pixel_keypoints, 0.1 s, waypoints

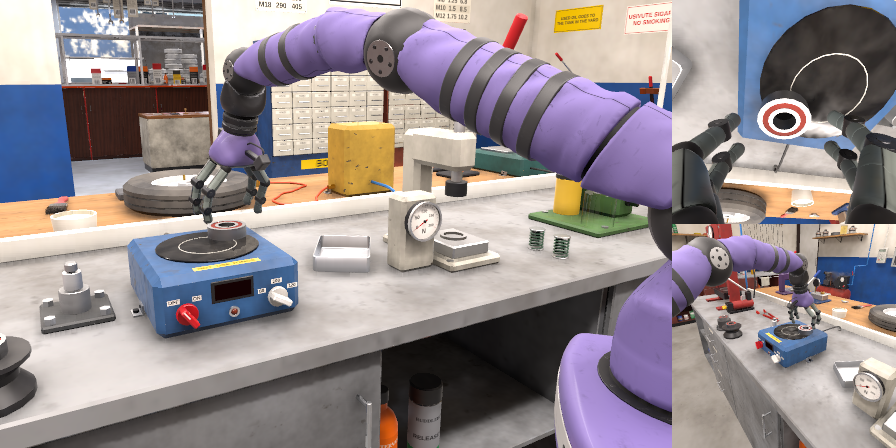R -198 -32 1010, -21 87 45, -72 18 -67, 91, tips 18 -53 147, 18 53 147, -18 54 147, -18 -54 147. Camera 391, 0 -97 -26

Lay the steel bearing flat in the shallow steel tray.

R403395512418477509370492514t500503500i500497500m500496500r500504500
